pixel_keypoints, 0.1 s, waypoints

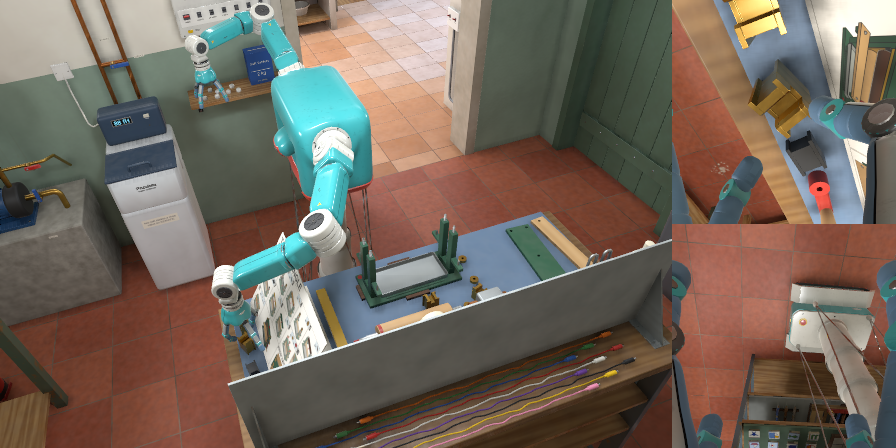R -503 -511 2048, 9 74 67, 92 19 -34, 126, tips 0 -73 123, 72 0 123, 0 72 123, -72 0 123. L -269 309 1464, 8 74 67, 72 -51 47, 44, tips 0 29 123, 93 0 111, 0 -29 123, -96 0 109. Base. Camera 1292, -8 -73 -67

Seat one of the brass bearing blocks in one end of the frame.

R368268500361307500391313500i500500500r500500500 L398623507415653505399670508t500500499i504500497m500500500r500500500 B499500500
